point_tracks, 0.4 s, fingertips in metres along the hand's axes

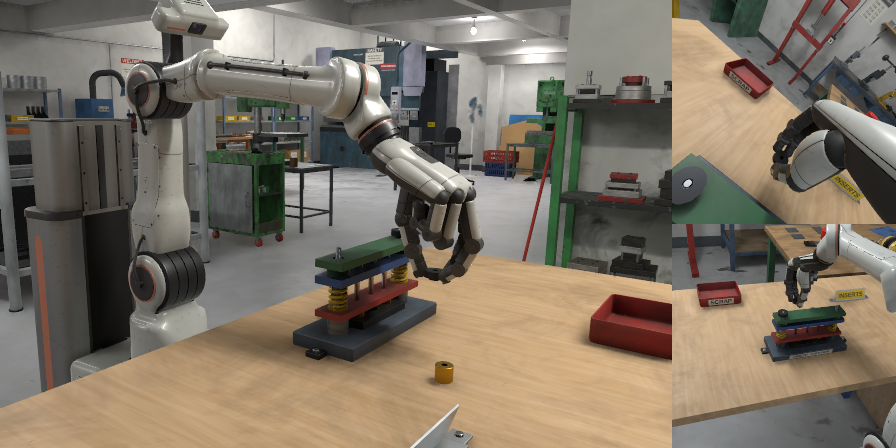R 147 63 870, 1 98 18, 88 8 -46, 20, tips 21 44 177, 34 84 178, 8 87 178, -14 60 80, -31 59 72. Base. Camera 1202, 1 -98 -19
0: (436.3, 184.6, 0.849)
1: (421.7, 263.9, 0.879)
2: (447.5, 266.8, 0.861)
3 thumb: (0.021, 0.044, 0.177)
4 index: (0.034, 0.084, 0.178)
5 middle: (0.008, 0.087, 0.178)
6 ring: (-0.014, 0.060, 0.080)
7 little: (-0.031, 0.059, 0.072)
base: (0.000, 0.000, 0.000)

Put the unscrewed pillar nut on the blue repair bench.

0: (444.5, 239.2, 0.865)
1: (435.3, 315.9, 0.892)
2: (451.1, 318.5, 0.880)
3 thumb: (0.023, 0.070, 0.168)
4 index: (0.032, 0.071, 0.174)
5 middle: (0.008, 0.075, 0.173)
6 ring: (-0.015, 0.060, 0.079)
7 little: (-0.030, 0.059, 0.072)
